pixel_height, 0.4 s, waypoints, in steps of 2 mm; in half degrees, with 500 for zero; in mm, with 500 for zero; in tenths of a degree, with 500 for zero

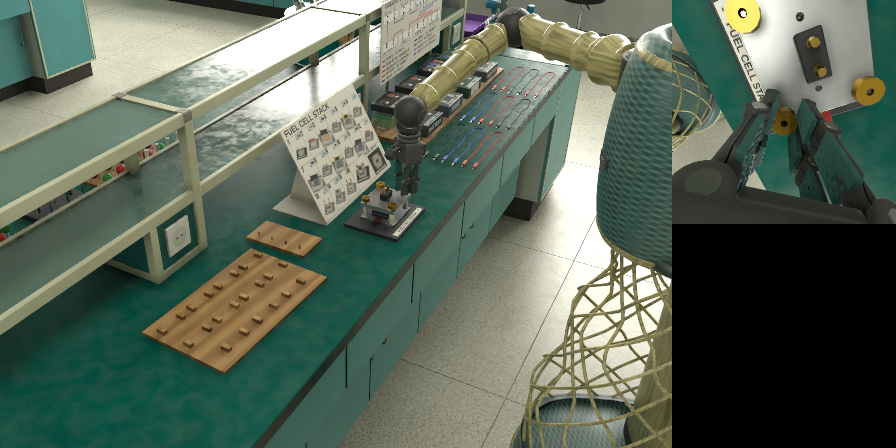R 198 1006 1796, 1 100 0, -41 0 91, 21. Base. Camera 1934, 0 53 85, 100 0 0

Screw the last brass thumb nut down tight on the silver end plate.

R405187462501521501496 B500500500
